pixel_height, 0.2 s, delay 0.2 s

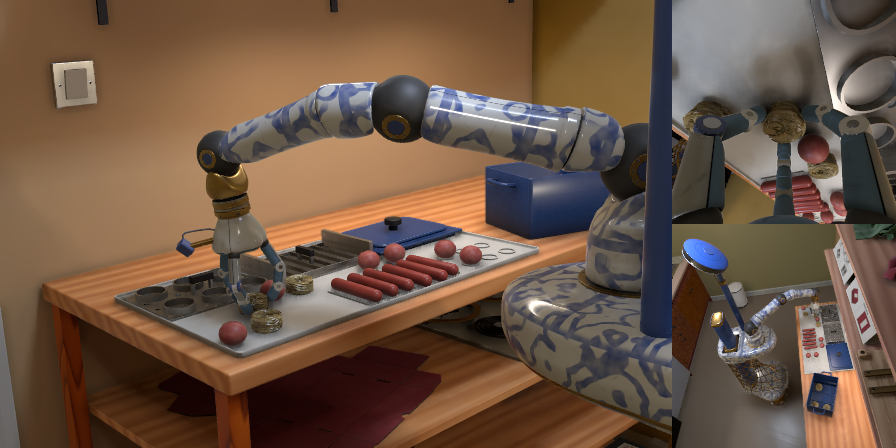R -161 478 1403, 14 99 2, 20 -5 98, 47, tips 0 -32 147, 28 16 147, -27 16 146. Base. Camera 505, -1 25 97, 100 4 0

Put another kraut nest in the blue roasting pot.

R258276061499493501485t500503499i496498499m503498500 B500500500
